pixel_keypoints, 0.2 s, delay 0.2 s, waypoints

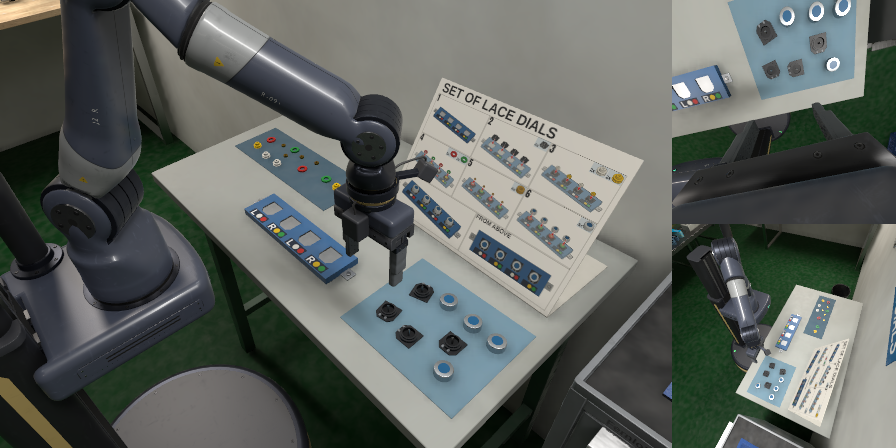R 56 57 732, 6 76 65, 68 45 -58, 80. Base. Camera 710, -6 -75 -65

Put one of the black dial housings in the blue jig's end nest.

R553527651539588619567616656 B501500500
